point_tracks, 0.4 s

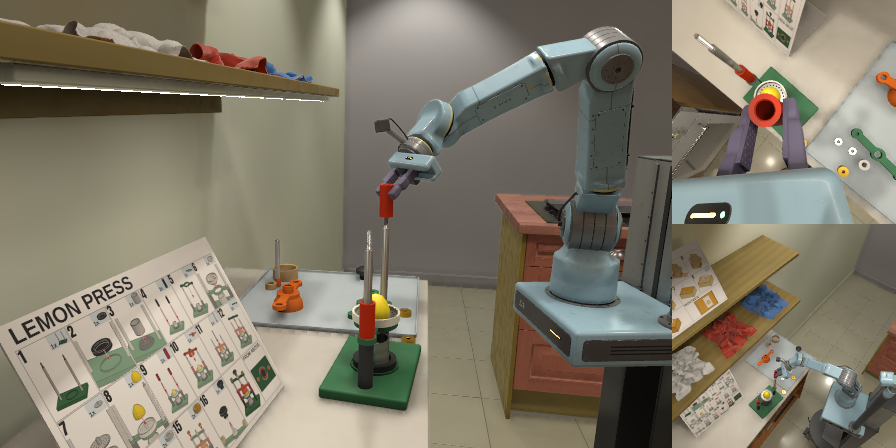R 93 -65 1021, -62 72 -31, -60 -18 78, 25. Base. Camera 495, 1 -98 -22
0: (418.9, 147.2, 1.058)
1: (391.1, 190.9, 1.003)
2: (375.5, 187.9, 1.039)
base: (0.000, 0.000, 0.000)

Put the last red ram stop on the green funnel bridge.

0: (418.6, 152.0, 1.060)
1: (389.9, 195.6, 1.008)
2: (376.3, 192.9, 1.039)
